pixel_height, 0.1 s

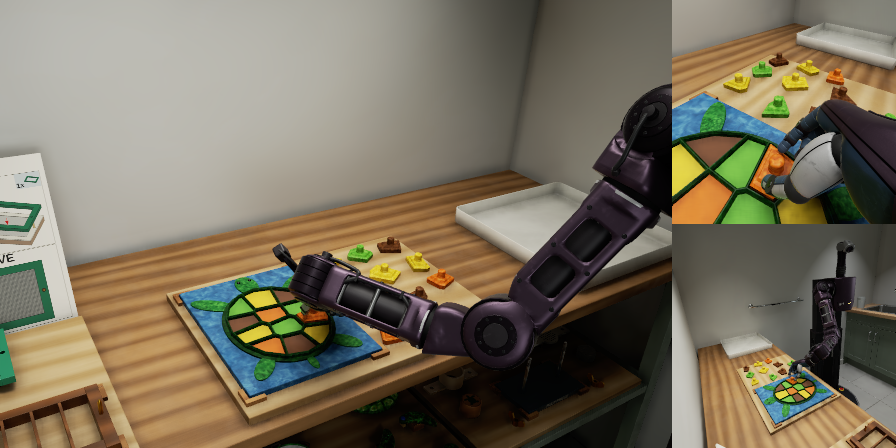R -9 620 921, -37 83 41, 74 0 67, 16, tips 12 20 104, 13 59 105, 5 37 62, -8 34 55, -18 33 50. Base. Camera 679, 2 45 89, 100 -4 0

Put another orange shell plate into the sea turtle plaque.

R315302065500498500501t500500500i500500500m500500500r500500500l500500500 B500500500
